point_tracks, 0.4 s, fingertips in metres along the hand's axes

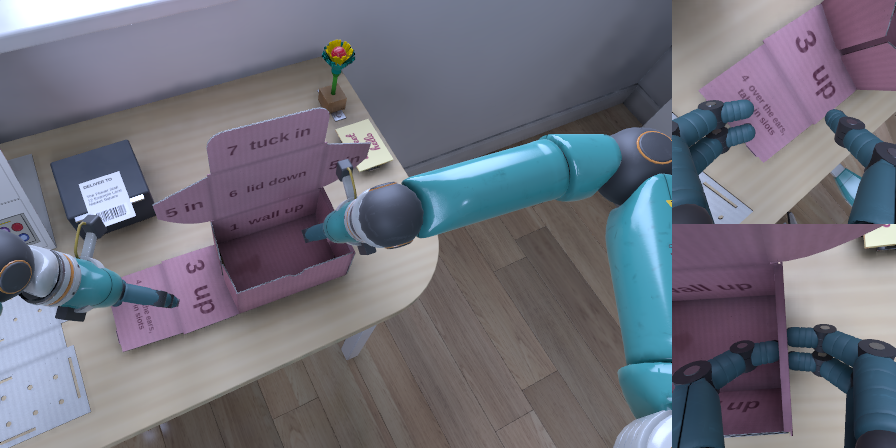R -2 2 779, -27 5 96, 91 -30 27, 2, tips 0 -10 128, 12 8 129, -12 8 129. L -273 101 692, 24 26 94, 96 10 -27, 62, tips 0 47 145, 12 -32 134, -12 -32 134. Base. Camera 746, 11 -46 -88
0: (357.8, 220.0, 0.664)
1: (327.5, 226.2, 0.776)
2: (340.1, 222.1, 0.782)
3 thumb: (0.000, -0.010, 0.128)
4 index: (0.012, 0.008, 0.129)
5 middle: (-0.012, 0.008, 0.129)
10: (76.7, 282.9, 0.580)
11: (164.7, 299.7, 0.681)
12: (114.8, 291.7, 0.704)
13 thumb: (0.000, 0.047, 0.145)
14 index: (0.012, -0.032, 0.134)
15 middle: (-0.012, -0.032, 0.134)
base: (0.000, 0.000, 0.000)

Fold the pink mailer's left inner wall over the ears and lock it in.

0: (358.1, 221.1, 0.669)
1: (328.9, 227.5, 0.782)
2: (340.5, 223.6, 0.788)
3 thumb: (0.000, 0.002, 0.121)
4 index: (0.012, -0.001, 0.124)
5 middle: (-0.012, -0.002, 0.124)
10: (86.1, 280.9, 0.586)
11: (152.8, 297.2, 0.699)
12: (106.2, 306.9, 0.697)
13 thumb: (0.000, 0.031, 0.135)
14 index: (0.012, -0.030, 0.131)
15 middle: (-0.012, -0.030, 0.131)
